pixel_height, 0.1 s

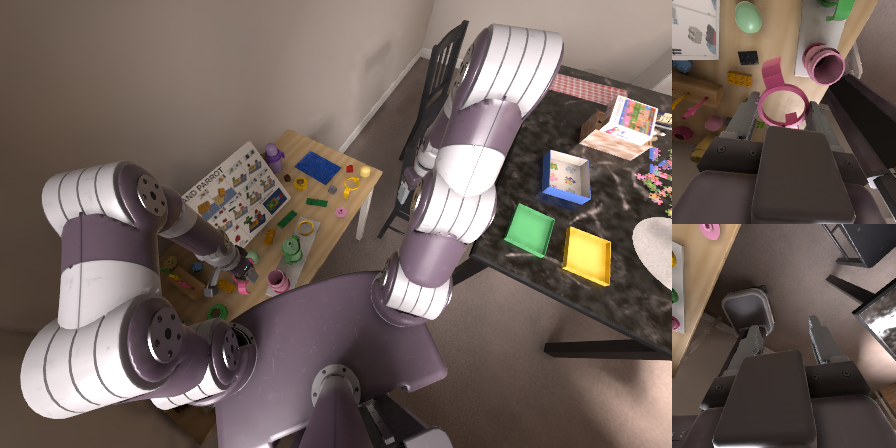R 238 627 430, 0 100 0, 95 0 32, 68. L -285 736 215, -1 100 0, 90 0 -43, 67. Base. Camera 933, 0 89 46, 100 0 0

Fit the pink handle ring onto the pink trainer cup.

R412194307 L262271190500517499490 B500500500
